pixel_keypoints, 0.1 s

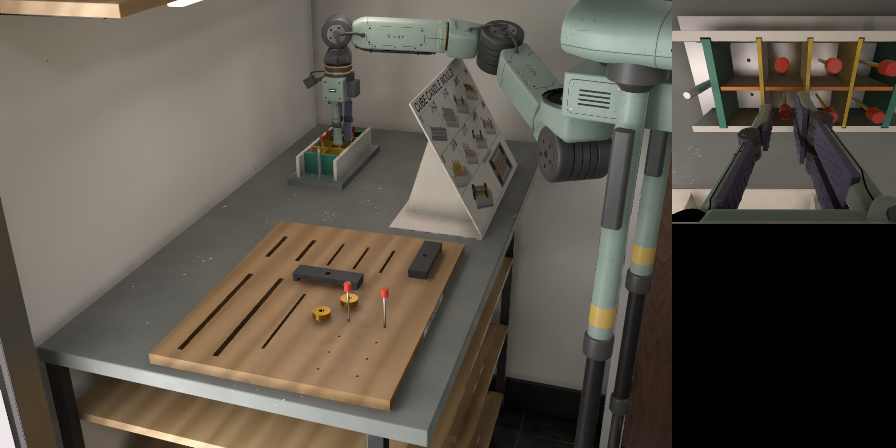R 10 -210 1881, 3 91 42, 36 -40 84, 20. Base. Camera 690, -3 -91 -42

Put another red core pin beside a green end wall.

R502285497 B500500500
